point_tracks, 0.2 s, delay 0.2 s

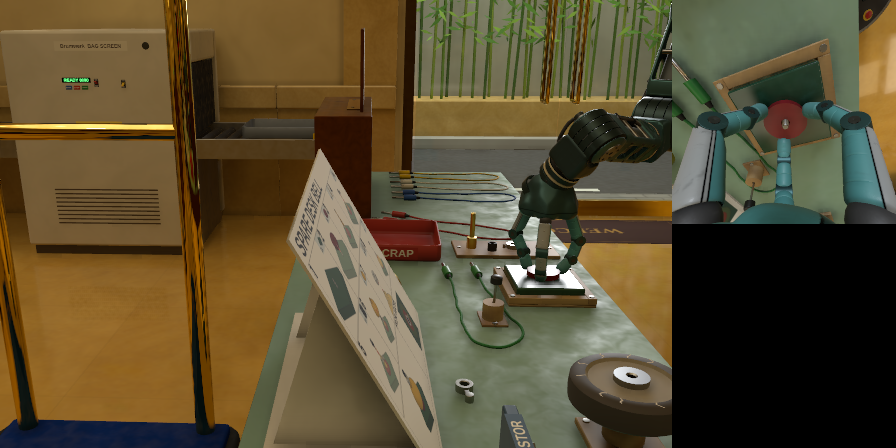R 350 72 1117, 1 96 29, 62 23 -75, 48, tips 0 -30 152, 29 17 152, -28 16 152. Base. Camera 1323, 0 -96 -29
0: (548.1, 197.0, 1.081)
1: (524.9, 260.1, 1.142)
2: (559.3, 271.1, 1.091)
3: (0.000, -0.030, 0.152)
4: (0.029, 0.017, 0.152)
5: (-0.028, 0.016, 0.152)
base: (0.000, 0.000, 0.000)

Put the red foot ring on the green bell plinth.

0: (548.1, 198.3, 1.082)
1: (528.5, 262.5, 1.137)
2: (555.2, 271.1, 1.097)
3: (0.000, -0.021, 0.150)
4: (0.018, 0.010, 0.149)
5: (-0.017, 0.010, 0.149)
